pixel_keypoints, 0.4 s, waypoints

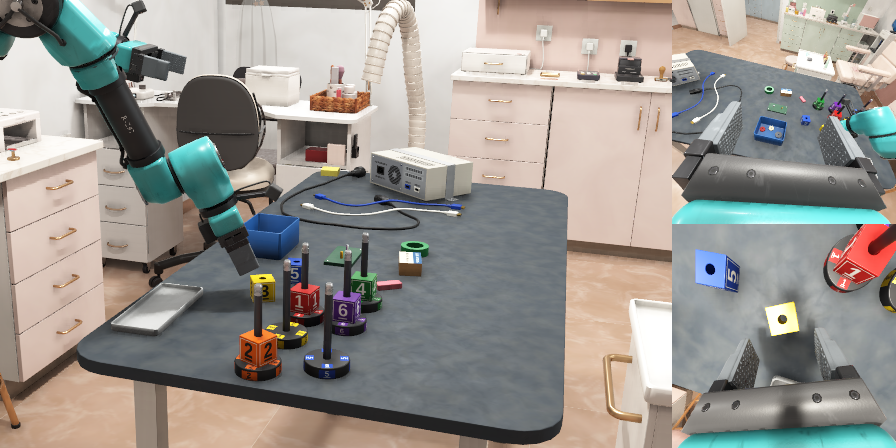R -165 62 1467, 37 86 35, 23 27 -93, 70. L -339 -322 1675, 96 28 -6, -15 30 -94, 94. Camera 563, 3 -96 -29

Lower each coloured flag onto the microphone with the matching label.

R384490506408563506415588507 L281242500
